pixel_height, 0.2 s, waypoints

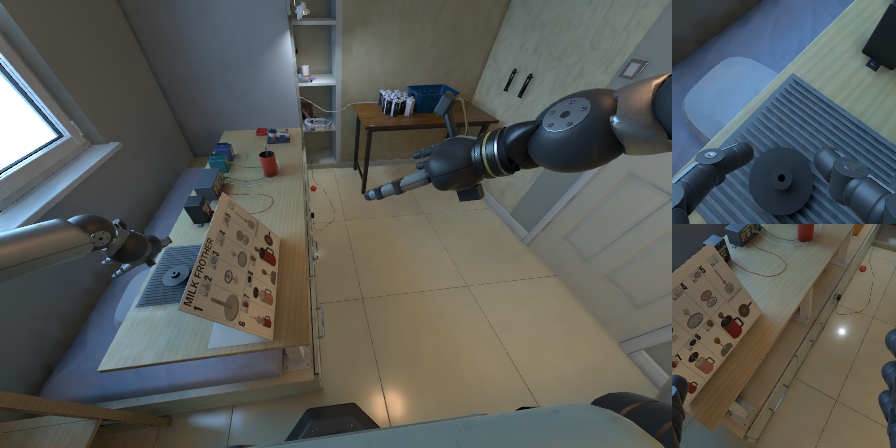R 123 242 359, -51 63 59, 76 0 65, 126, tips 0 -75 145, 23 74 147, 0 74 147, -23 74 147. L -589 568 440, -48 71 51, 73 1 69, 40, tips 0 29 145, 23 -103 129, 0 -28 146, -23 -102 129. Base. Camera 740, 0 71 70, 100 0 0

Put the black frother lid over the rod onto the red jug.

R400178497500500500500 L166266080500500500501t500500500i500500500m500500500r500500500 B500501500
